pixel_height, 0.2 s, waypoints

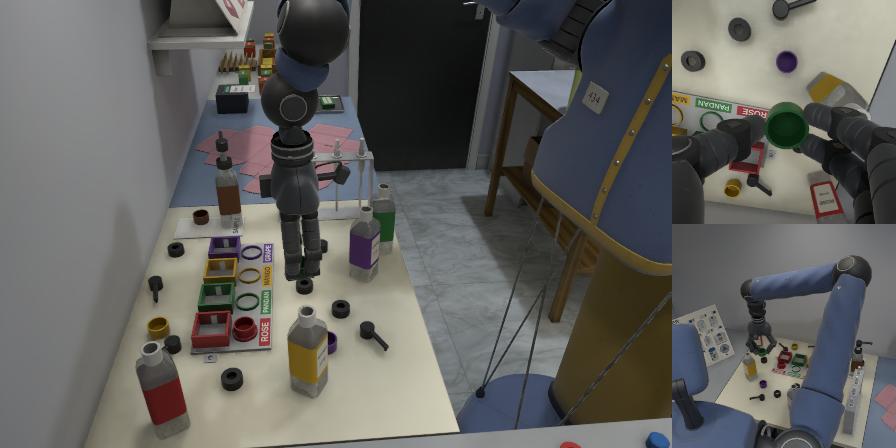R -60 499 653, 0 100 -2, 23 -2 -97, 30, tips 0 -27 176, 15 26 178, -15 25 178. Base. Camera 710, 0 55 83, 100 0 0

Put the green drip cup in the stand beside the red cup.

R275255183501500500485t500508498i500494499m500494499 B500500500
